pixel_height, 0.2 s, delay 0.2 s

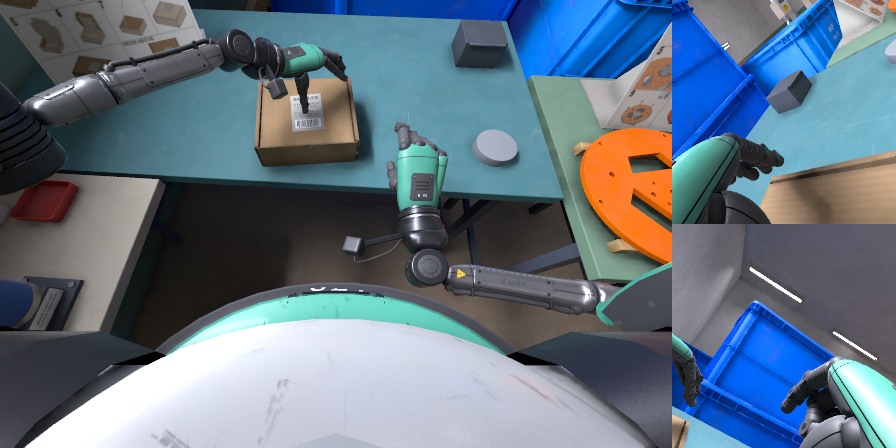R 106 365 302, -6 50 86, 6 -86 51, 33, tips 15 13 125, 15 80 125, 7 44 74, -10 40 66, -22 39 60. L -29 429 522, 30 93 20, -77 36 -52, 96, tips 15 12 123, 21 -105 125, 4 -107 125, -12 -107 121, -28 -105 102. Base. Head 0 63. Camera 534, 0 92 39, 100 0 0

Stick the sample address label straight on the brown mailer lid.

R394147169500500500499t500500500i500500500m500500499r500500500l500500500 L305080142501500500500t499500500i500498500m500500500r500500500l500500500 B500500500
